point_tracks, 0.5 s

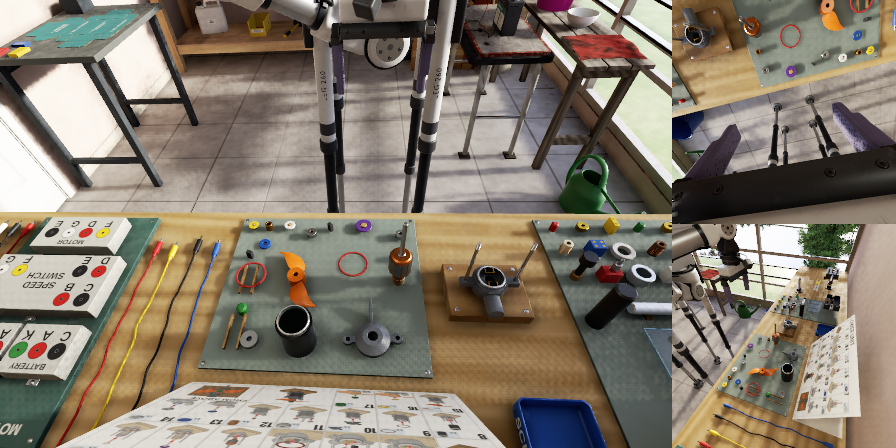R 68 -214 533, 6 67 74, -99 -3 10, 110. Base. Camera 582, -6 -67 -74
0: (382.6, -8.1, 0.444)
1: (422.6, 82.2, 0.526)
2: (337.0, 83.6, 0.539)
base: (0.000, 0.000, 0.000)

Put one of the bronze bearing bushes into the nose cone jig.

0: (397.4, 10.0, 0.433)
1: (422.2, 105.0, 0.507)
2: (363.1, 95.0, 0.537)
